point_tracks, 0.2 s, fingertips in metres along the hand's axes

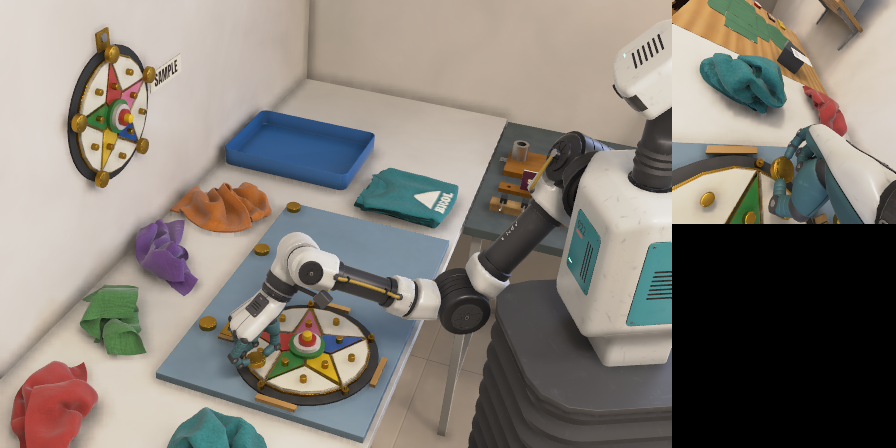R -151 257 1533, -6 83 55, -79 30 -53, 19, tips 17 23 107, 18 68 108, 7 45 62, -10 42 56, -22 41 51. Base. Camera 1938, 5 -83 -55
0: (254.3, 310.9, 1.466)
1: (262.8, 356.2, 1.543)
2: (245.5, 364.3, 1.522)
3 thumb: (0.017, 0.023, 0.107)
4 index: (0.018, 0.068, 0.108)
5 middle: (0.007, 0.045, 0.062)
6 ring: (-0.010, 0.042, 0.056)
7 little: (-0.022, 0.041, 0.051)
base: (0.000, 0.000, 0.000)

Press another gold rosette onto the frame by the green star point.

0: (257.9, 324.6, 1.457)
1: (263.4, 371.2, 1.529)
2: (253.1, 376.6, 1.516)
3 thumb: (0.018, 0.031, 0.104)
4 index: (0.018, 0.059, 0.105)
6 ring: (-0.011, 0.042, 0.056)
7 little: (-0.021, 0.040, 0.052)
